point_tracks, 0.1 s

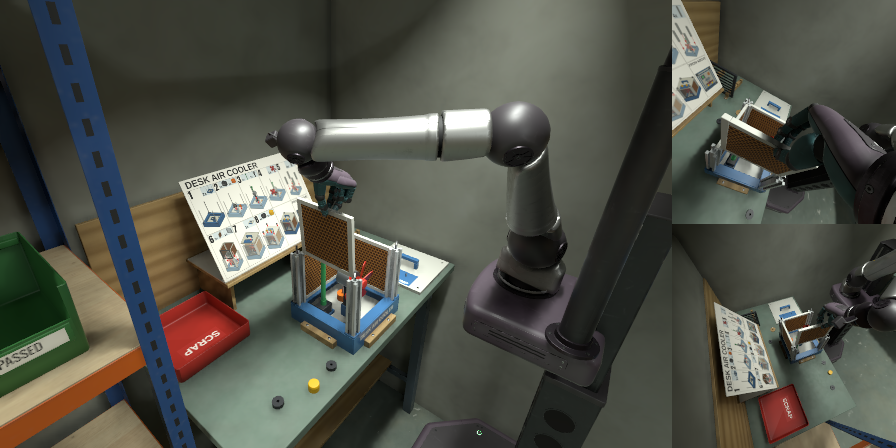R -16 -36 831, -7 79 61, 65 -42 63, 5, tips 15 35 125, 24 55 125, 6 55 125, -11 43 56, -22 42 51. Base. Camera 735, 1 -89 -46
0: (331.1, 161.4, 0.758)
1: (324.3, 209.9, 0.823)
2: (331.5, 205.6, 0.839)
3: (0.015, 0.035, 0.125)
4: (0.024, 0.055, 0.125)
5: (0.006, 0.055, 0.125)
6: (-0.011, 0.043, 0.056)
7: (-0.022, 0.042, 0.051)
base: (0.000, 0.000, 0.000)

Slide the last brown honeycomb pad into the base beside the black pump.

0: (331.8, 158.8, 0.757)
1: (324.9, 207.2, 0.823)
2: (330.6, 203.9, 0.836)
3: (0.018, 0.051, 0.120)
4: (0.022, 0.048, 0.123)
5: (0.006, 0.048, 0.122)
7: (-0.022, 0.042, 0.050)
